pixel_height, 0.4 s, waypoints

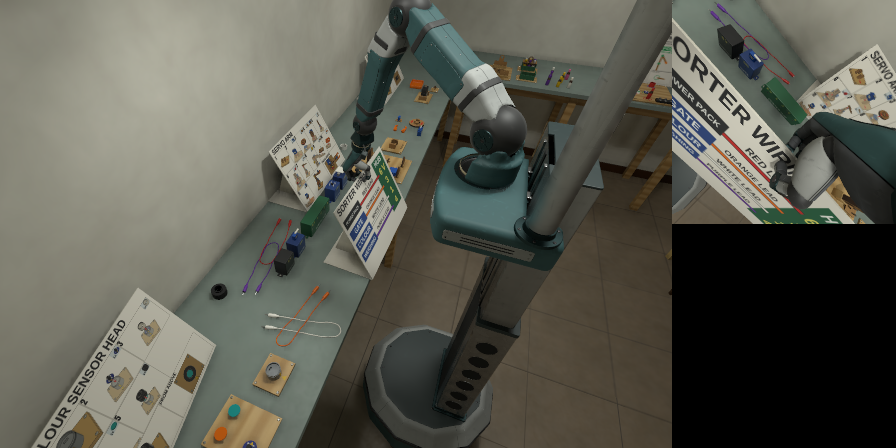R 94 811 1050, 49 87 -10, -80 49 33, 0, tips 18 35 107, 20 48 105, 6 47 67. Base. Camera 1043, 0 70 72, 100 0 0

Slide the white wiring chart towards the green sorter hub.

R371185231499501500500t503522484i504484488m500499499
